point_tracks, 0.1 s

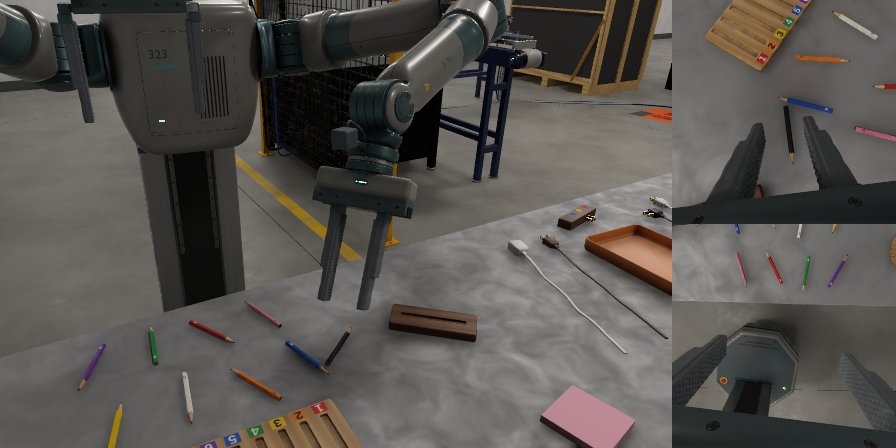R -253 -154 694, -1 90 44, -92 16 -35, 128. L 11 96 698, -20 98 -3, -92 -17 35, 44. Camera 1321, 1 -90 -43
0: (130.1, 9.3, 0.642)
1: (200.9, 102.5, 0.720)
2: (83.6, 111.2, 0.668)
10: (361.0, 207.0, 0.701)
11: (321.6, 289.8, 0.709)
12: (366.1, 300.5, 0.687)

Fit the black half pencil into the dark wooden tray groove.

0: (129.8, 9.4, 0.642)
1: (200.7, 102.5, 0.720)
2: (83.5, 111.3, 0.669)
10: (355.4, 228.5, 0.708)
11: (316.1, 310.3, 0.714)
12: (360.1, 321.6, 0.692)
